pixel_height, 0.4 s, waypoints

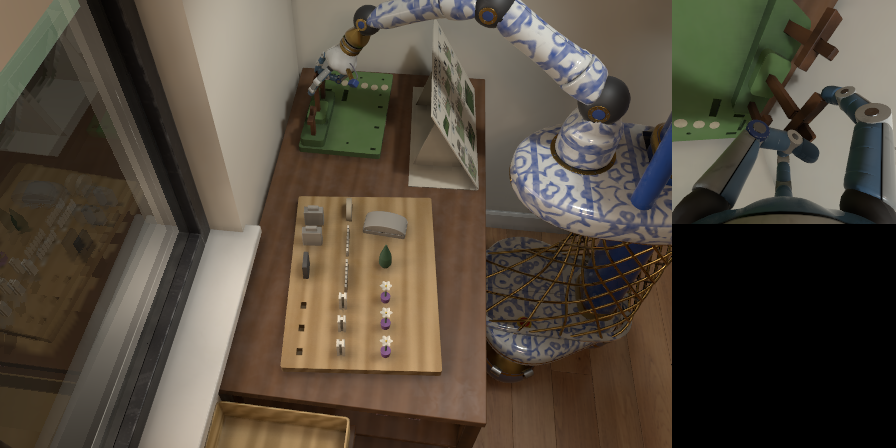R -74 1132 1360, -48 87 8, -86 -49 13, 76, tips 0 28 103, 46 28 147, -49 27 147. Base. Camera 1299, -3 79 61, 100 4 0

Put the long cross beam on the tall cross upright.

R323086159500501499484t500500500i482497499m518497499 B500500500
